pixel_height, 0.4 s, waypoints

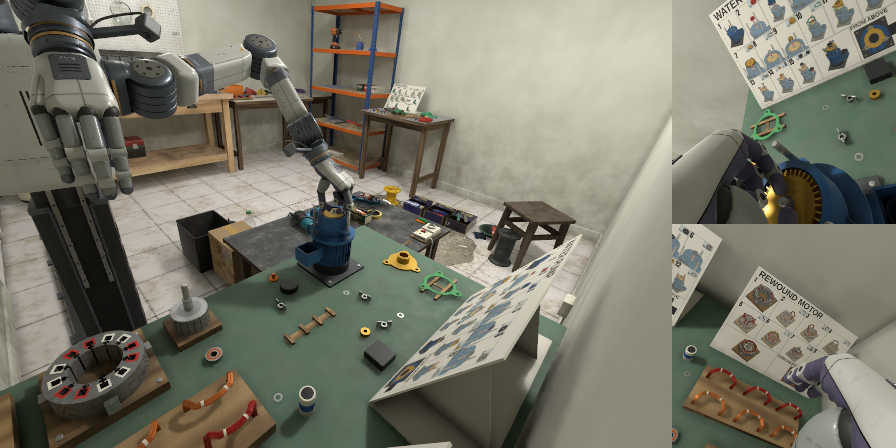R -281 150 389, 1 100 0, 59 0 -81, 96, tips 15 -12 123, 21 106 124, 4 106 125, -13 107 122, -28 104 102. L 19 364 730, -1 100 -4, -90 1 43, 4, tips 17 -32 107, 19 -59 108, 6 -43 68, -10 -41 60, -21 -40 54. Base. Camera 537, 3 48 88, 100 -6 0

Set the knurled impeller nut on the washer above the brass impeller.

R114170387r500500500 L334212173500500500508t499505500i499493500m500500506r500501504l500501505 B500500500
